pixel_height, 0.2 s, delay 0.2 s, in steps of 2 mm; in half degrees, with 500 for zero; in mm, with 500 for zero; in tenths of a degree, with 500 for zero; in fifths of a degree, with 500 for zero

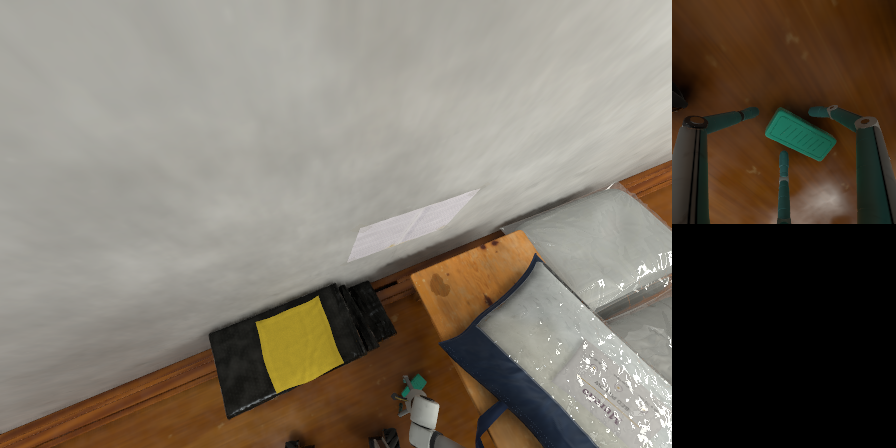R 290 1422 -121, 5 100 7, 70 -8 71, 86, tips 0 -50 199, 43 25 200, -43 25 199. Base. Head -6 66. Camera 1448, 0 91 41, 100 0 0

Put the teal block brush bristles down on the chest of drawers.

R408394012500500500497t500503500i498499500m502499500 B500500500
